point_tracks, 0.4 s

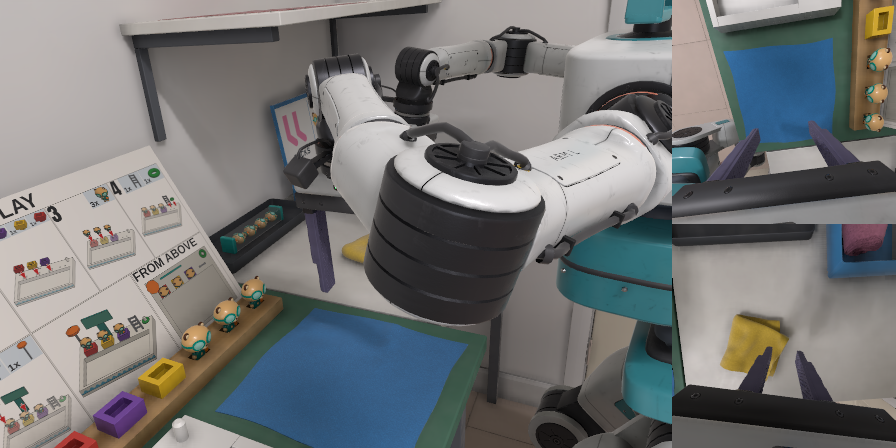R 130 -44 1008, -4 88 48, 62 -36 70, 43. L 34 81 665, 11 88 46, -89 -11 44, 90. Base. Camera 459, -8 -91 -40
0: (407.7, 142.5, 0.950)
1: (392.5, 206.0, 0.986)
2: (409.8, 195.5, 1.030)
10: (351.7, 202.6, 0.609)
11: (323.5, 278.8, 0.689)
12: (401.1, 293.0, 0.641)
base: (0.000, 0.000, 0.000)

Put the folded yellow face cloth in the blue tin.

0: (407.4, 151.8, 0.928)
1: (385.4, 214.8, 0.969)
2: (409.1, 202.0, 1.018)
10: (351.9, 202.4, 0.609)
11: (323.6, 278.6, 0.689)
12: (401.2, 293.0, 0.641)
